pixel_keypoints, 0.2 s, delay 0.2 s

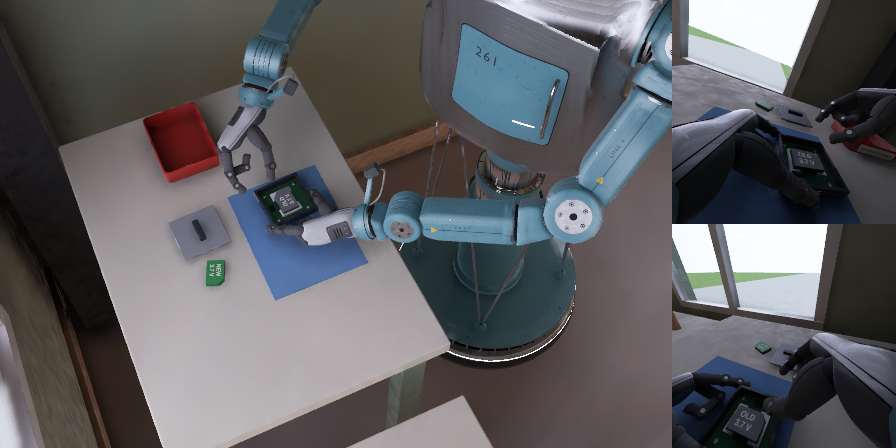R -148 -78 1576, 32 89 31, -88 40 -25, 26, tips 15 17 124, 16 73 125, 6 43 75. L -76 -21 1596, -58 -29 76, 74 -58 34, 64, tips 21 5 125, 16 -102 125, 6 -45 63. Base. Camera 1340, -2 -54 -84

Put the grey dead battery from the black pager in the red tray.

R412332515446417508427430509t500502500i499500500m500500500 L495512503473466502445499505t500486503i498518503m500501501 B500500500
